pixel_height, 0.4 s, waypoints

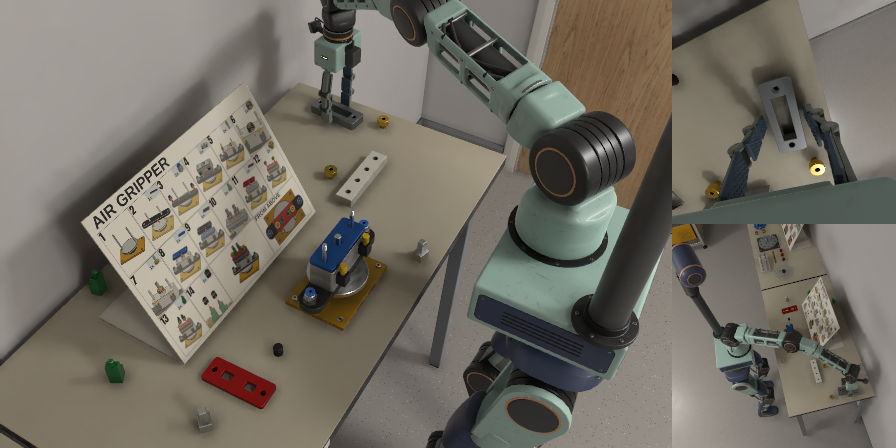R 16 1024 1367, 0 100 0, 59 0 81, 62. Base. Camera 1054, 1 72 69, 100 -1 0

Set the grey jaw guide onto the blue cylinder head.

R336105029500500500500 B500500500
